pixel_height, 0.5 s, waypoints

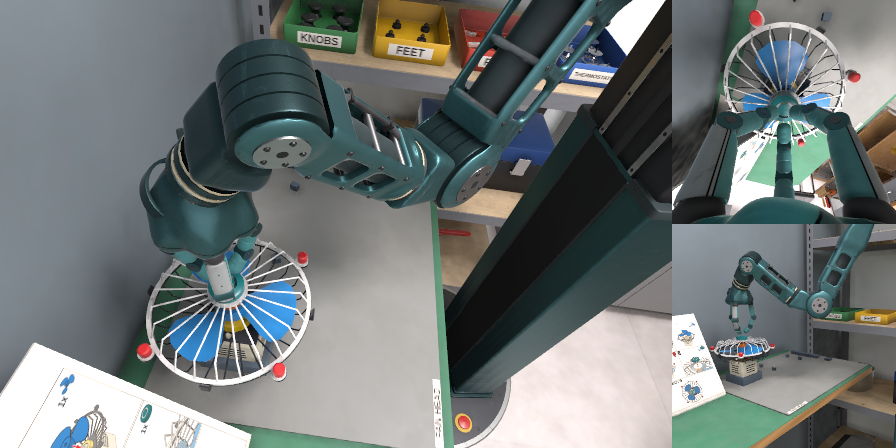R -100 379 229, 0 100 0, 98 0 -18, 16, tips 0 -16 153, 14 8 153, -14 8 153. Base. Camera 578, 6 77 63, 100 -8 0

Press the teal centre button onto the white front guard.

R222277188500500500501t500500499i499500499m500500500 B500500500
